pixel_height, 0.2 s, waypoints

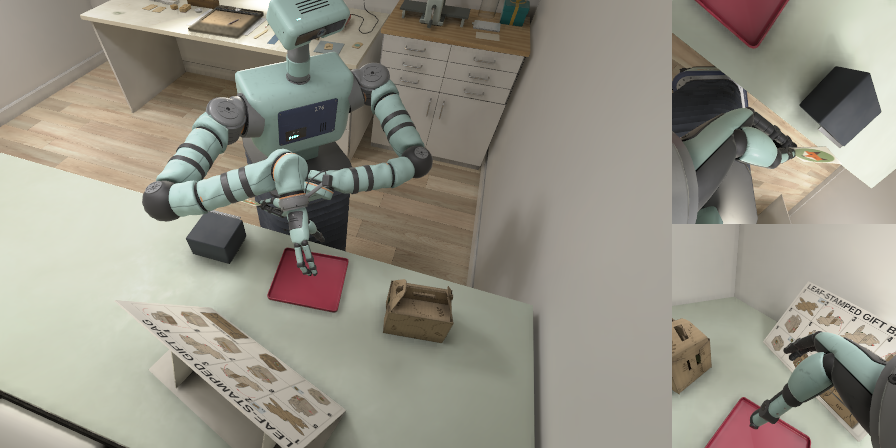R -29 675 486, 42 90 -14, -19 -7 -98, 81, tips 12 -11 103, 18 88 104, 3 86 105. L -197 769 733, -97 4 26, -2 -100 5, 0, tips 12 -39 103, 18 -44 106, 4 -43 104. Base. Camera 872, 2 76 65, 100 -2 0

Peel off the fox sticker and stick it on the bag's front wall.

R330254195493497504488t500510501i500490501m500489500 L281207103495493497501t502492498i499506498m500501500 B500500500
